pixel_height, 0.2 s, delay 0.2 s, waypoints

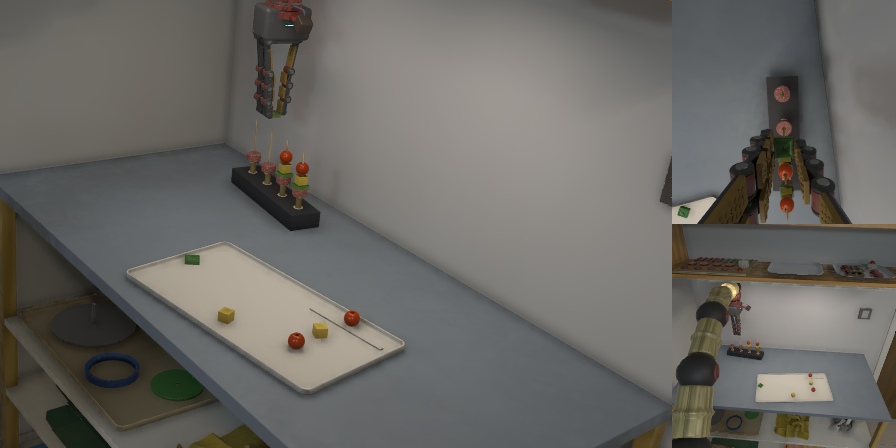R -53 509 1685, -1 100 0, 85 0 53, 21. Base. Camera 691, 5 40 92, 99 -12 0

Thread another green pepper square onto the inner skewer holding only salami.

R273113166500500500494 B500500500
